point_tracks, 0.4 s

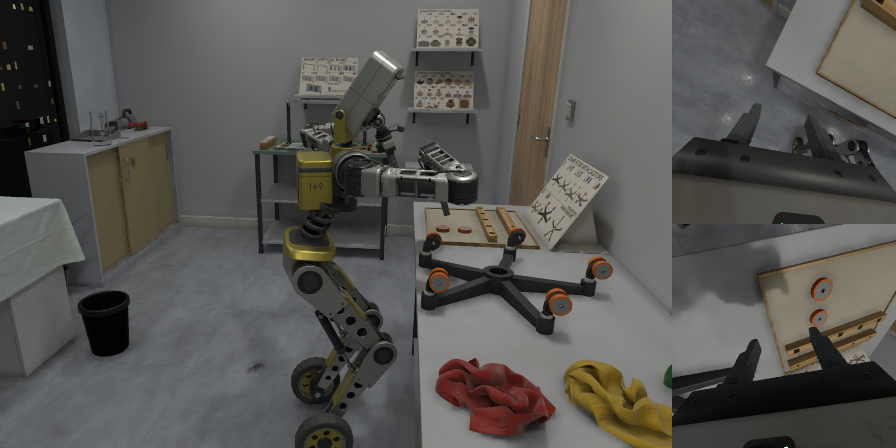R 373 -61 1784, 33 79 52, 4 -56 83, 68. L 252 -253 2249, 37 87 33, 12 31 -94, 62. Base. Camera 634, 0 -95 -31
0: (435.9, 175.7, 1.722)
1: (445.6, 212.0, 1.747)
2: (442.1, 198.4, 1.820)
10: (384.0, 138.8, 2.209)
11: (395.5, 166.4, 2.210)
12: (391.1, 162.6, 2.287)
base: (0.000, 0.000, 0.000)

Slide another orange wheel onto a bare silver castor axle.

0: (425.7, 182.1, 1.841)
1: (442.6, 213.7, 1.851)
2: (433.5, 205.4, 1.931)
10: (383.9, 138.8, 2.209)
11: (395.5, 166.4, 2.210)
12: (391.1, 162.6, 2.287)
